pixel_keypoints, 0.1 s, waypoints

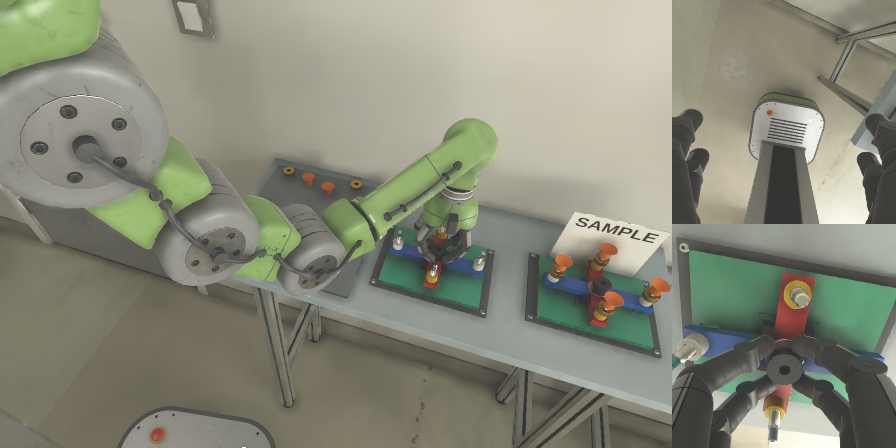R 202 50 846, -1 68 73, 99 11 -9, 12, tips 19 -14 146, 18 14 146, -18 14 147, -18 -13 146. L -433 -107 842, 0 67 74, 100 -1 2, 126, tips 18 74 147, 18 -74 147, -18 -74 147, -18 74 147. Base. Camera 721, 0 -67 -74

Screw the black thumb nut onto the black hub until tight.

R613471498591535497611536499t499496500i500505500m500504500r500495500 L254340501317418500242419501 B501500500
